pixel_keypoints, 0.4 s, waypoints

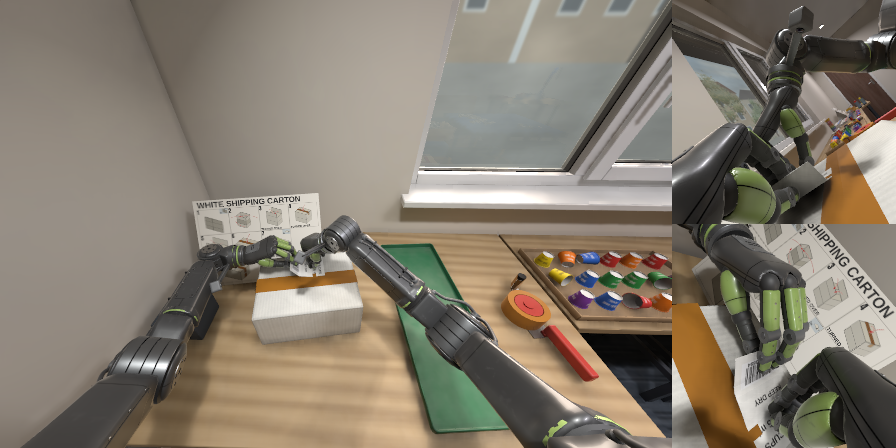R -70 123 677, -3 76 64, -64 -51 58, 0, tips 14 42 124, 21 50 125, 4 52 125, -13 51 122, -28 53 109. L -128 115 665, 78 41 48, -61 67 42, 0, tips 16 -41 124, 21 -52 125, 5 -53 124, -12 -50 120, -27 -50 110. Base. Head -5 38. Camera 664, 0 -79 -61

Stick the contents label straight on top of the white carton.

R474520511479566508475560508t507538478i497480490m501491495r500500500l500500500 L418534501455558501458552501t501490497i499508497m500504499r500500500l500499500 B500500500 E500500
